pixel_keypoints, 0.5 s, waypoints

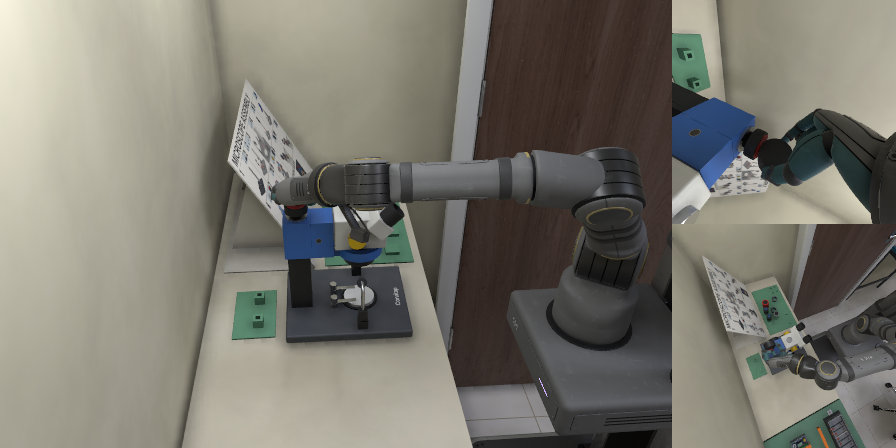R -67 -52 976, -3 -8 100, -100 5 -3, 24, tips 13 12 105, 12 62 105, 5 36 56. Base. Camera 1597, -2 -82 -57

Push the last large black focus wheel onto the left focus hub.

R472503439478494447460492445t501522495i503480494m500501497 B500500500
